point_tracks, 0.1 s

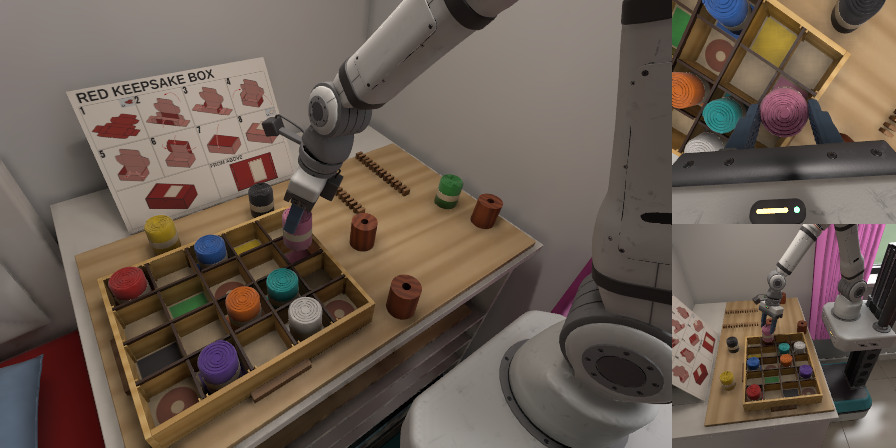R -69 -16 663, -33 63 70, 29 -64 71, 52. Base. Camera 593, 5 -73 -68
0: (316.4, 164.2, 0.578)
1: (288.8, 227.2, 0.637)
2: (303.8, 201.9, 0.688)
base: (0.000, 0.000, 0.000)

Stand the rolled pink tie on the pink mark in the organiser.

0: (316.3, 166.2, 0.581)
1: (289.9, 226.9, 0.643)
2: (302.8, 205.1, 0.687)
